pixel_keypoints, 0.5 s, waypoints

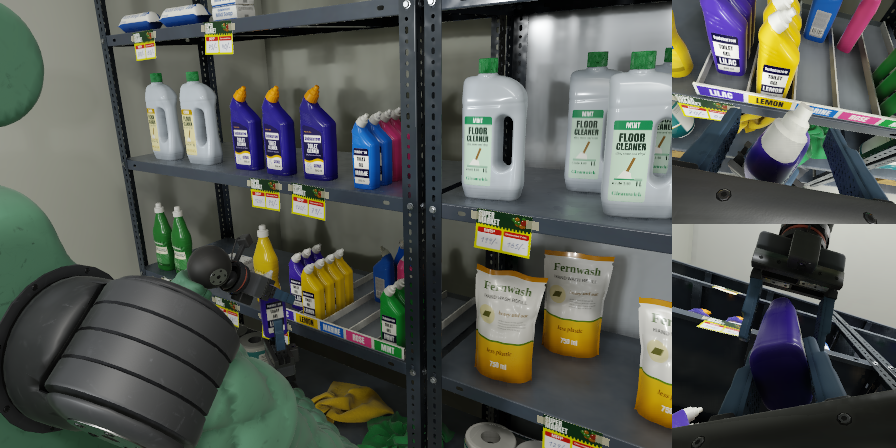R -140 222 1277, -6 -95 -30, 34 26 -90, 36. L -136 161 1266, 57 36 74, 74 16 -65, 77. Base. Camera 642, -6 -96 -29

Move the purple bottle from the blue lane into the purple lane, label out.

R444709500443635496435648503 L405571502454608500426594500 B500500500
